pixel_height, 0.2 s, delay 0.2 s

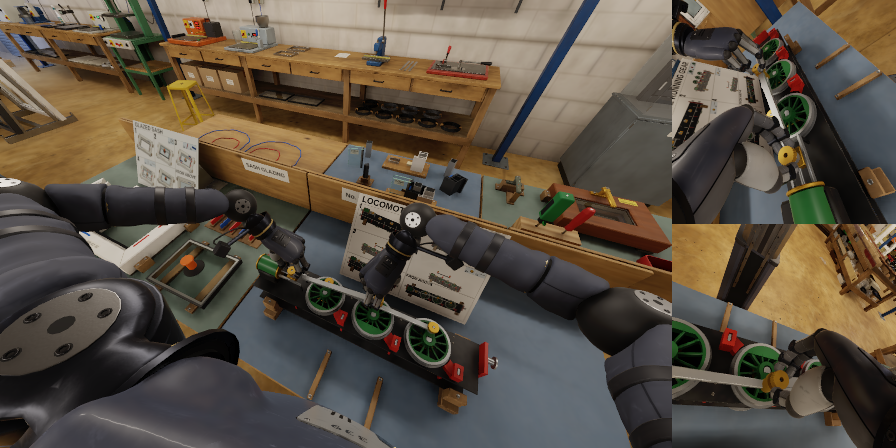R 108 538 237, 0 100 0, -71 0 -70, 17, tips 14 31 124, 24 64 125, 6 63 124, -10 40 58, -21 40 53. L -122 539 317, 0 100 0, -94 0 34, 17, tips 16 -31 124, 24 -64 125, 6 -63 125, -9 -41 58, -21 -40 52. Base. Camera 720, 0 74 67, 100 0 0

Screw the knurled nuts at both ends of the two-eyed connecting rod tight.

R378297182501589499486t502511497i499497499m500496499r499501499l500501498 L290269181500589500485t498489497i499505499m500506498r499498498l500499499 B500500500
